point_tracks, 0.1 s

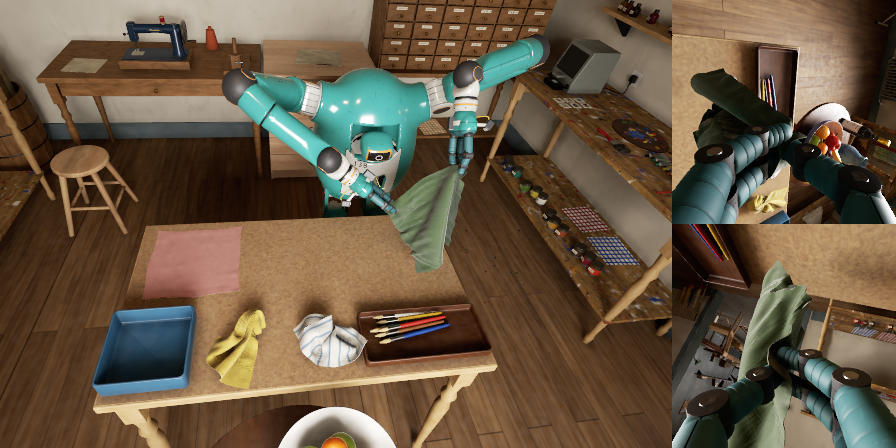R 162 -47 1161, 78 55 30, -7 -40 91, 0, tips 0 -5 146, 12 3 148, -12 3 147. L 324 -142 1033, -3 99 17, 15 17 -97, 0, tips 0 4 145, 12 -2 146, -12 -3 148. Base. Camera 1000, 7 -72 -69
0: (359.2, 183.2, 1.125)
1: (390.9, 208.3, 1.152)
2: (389.6, 205.8, 1.170)
3: (0.000, -0.005, 0.146)
4: (0.012, 0.003, 0.148)
5: (-0.012, 0.003, 0.147)
10: (462.8, 121.4, 1.013)
11: (460.8, 168.8, 1.023)
12: (457.3, 168.5, 1.042)
13: (0.000, 0.004, 0.145)
14: (0.012, -0.002, 0.146)
15: (-0.012, -0.003, 0.148)
base: (0.000, 0.000, 0.000)

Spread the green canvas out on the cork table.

0: (360.1, 180.1, 1.108)
1: (388.8, 209.5, 1.136)
2: (387.4, 207.3, 1.155)
3: (0.000, 0.017, 0.133)
4: (0.012, -0.016, 0.138)
5: (-0.012, -0.013, 0.138)
10: (465.7, 126.7, 1.015)
11: (464.5, 173.9, 1.023)
12: (460.9, 173.7, 1.043)
13: (0.000, -0.018, 0.132)
14: (0.012, 0.015, 0.137)
15: (-0.012, 0.017, 0.137)
